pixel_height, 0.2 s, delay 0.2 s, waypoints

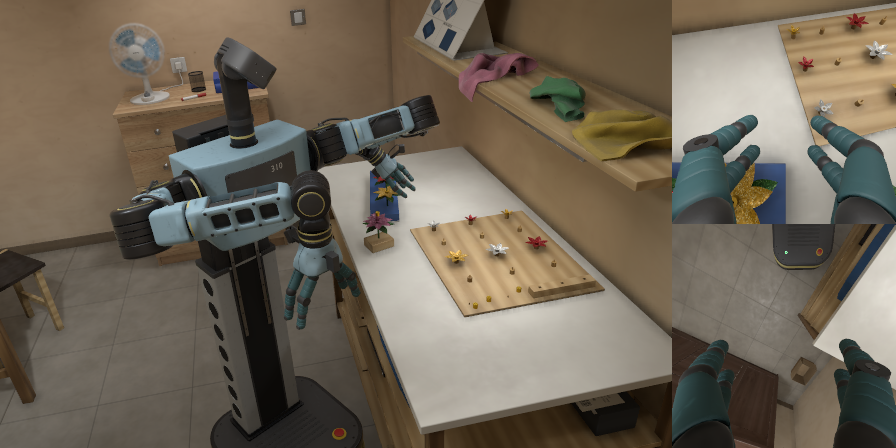R -77 630 844, 0 100 0, 76 0 65, 112, tips 19 -66 131, 19 66 131, -19 66 131, -19 -66 131. L 171 822 1711, 65 76 -3, -5 0 -100, 54, tips 19 35 131, 19 -35 132, -19 -35 131, -19 35 131. Base. Camera 956, -4 48 87, 100 8 0

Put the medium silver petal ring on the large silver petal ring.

R322300327500500500500 L423194123499501499496t500499500i500502500m500501500r500498500 B500500500
